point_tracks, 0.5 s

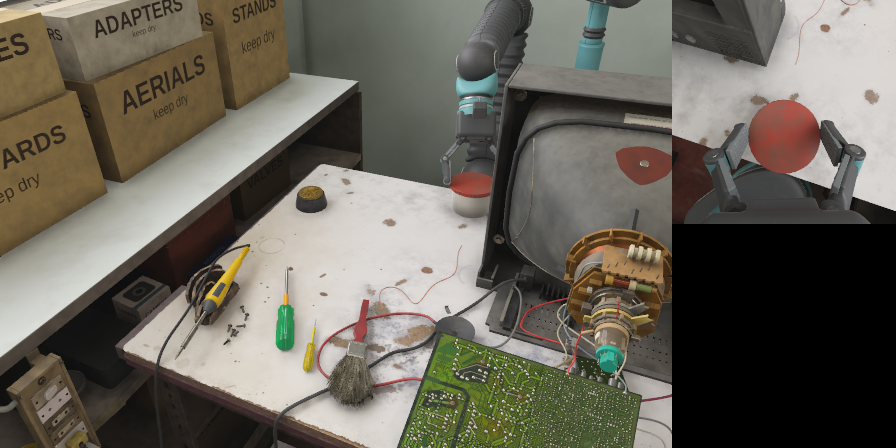R 264 -79 1056, -4 100 -2, -99 -3 13, 87. Camera 591, -4 -83 -55
0: (474.6, 119.7, 1.059)
1: (501.2, 182.5, 1.049)
2: (444.3, 181.1, 1.063)

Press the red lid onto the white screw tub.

0: (474.3, 126.5, 1.064)
1: (498.6, 189.0, 1.055)
2: (446.2, 187.7, 1.068)
